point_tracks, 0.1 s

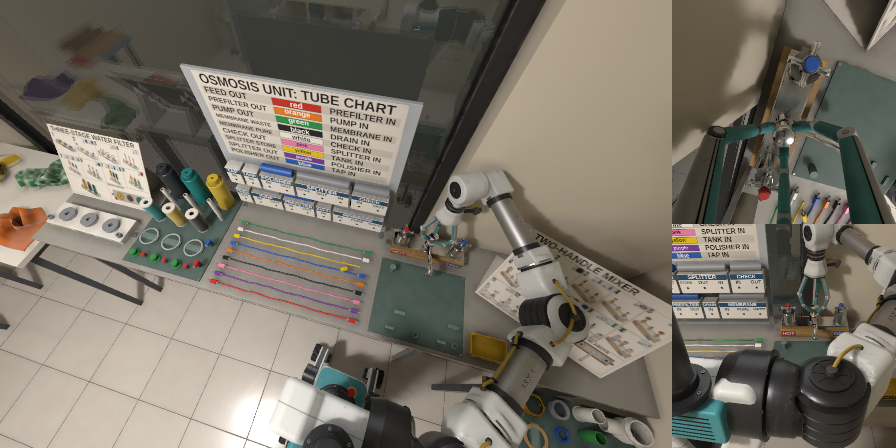R 352 48 977, 0 50 86, -45 77 -45, 28, tips 0 -20 199, 17 10 199, -18 11 199. Base. Camera 974, -1 -51 -86
0: (444.2, 219.2, 0.874)
1: (434.7, 231.2, 0.988)
2: (430.8, 241.7, 0.967)
3: (0.000, -0.020, 0.199)
4: (0.017, 0.010, 0.199)
5: (-0.018, 0.011, 0.199)
base: (0.000, 0.000, 0.000)

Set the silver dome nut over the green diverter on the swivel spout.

0: (443.8, 220.0, 0.878)
1: (433.8, 233.5, 0.989)
2: (431.1, 240.7, 0.974)
3: (0.000, -0.007, 0.196)
4: (0.000, 0.000, 0.193)
5: (0.000, 0.000, 0.192)
